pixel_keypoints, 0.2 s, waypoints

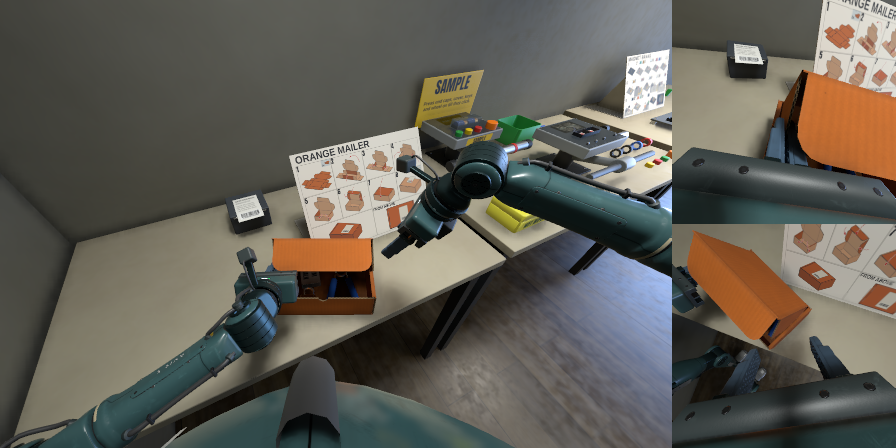R 121 29 528, -35 49 80, 53 -60 60, 69. L -133 95 606, -3 -28 96, 100 -5 1, 2. Base. Head -4 43. Camera 610, 0 -73 -68

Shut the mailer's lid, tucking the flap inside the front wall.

R545414533526516483530473509 L429602499448561500435561500 B500500500
